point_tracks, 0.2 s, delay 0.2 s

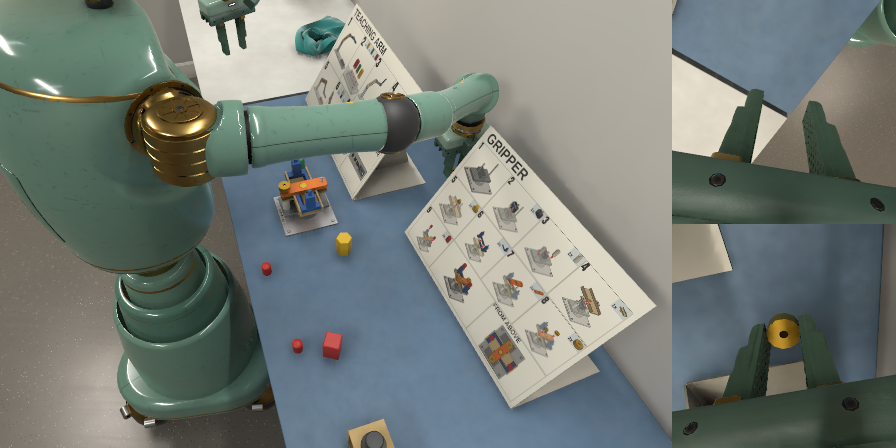R 275 -127 1110, -1 64 77, 94 -25 22, 24. L -236 -413 1105, -1 63 78, -79 47 -39, 33. Base. Camera 847, 0 -64 -77
0: (464.5, 127.6, 1.018)
1: (444.8, 170.8, 1.105)
2: (461.7, 166.4, 1.115)
10: (224.0, -7.3, 1.012)
11: (223.0, 48.5, 1.095)
12: (242.9, 41.0, 1.116)
base: (0.000, 0.000, 0.000)

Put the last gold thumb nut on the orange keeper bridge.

0: (464.2, 104.2, 0.966)
1: (446.0, 151.4, 1.053)
2: (459.2, 147.2, 1.062)
10: (223.9, -7.4, 1.012)
11: (222.9, 48.5, 1.095)
12: (242.9, 41.0, 1.116)
base: (0.000, 0.000, 0.001)
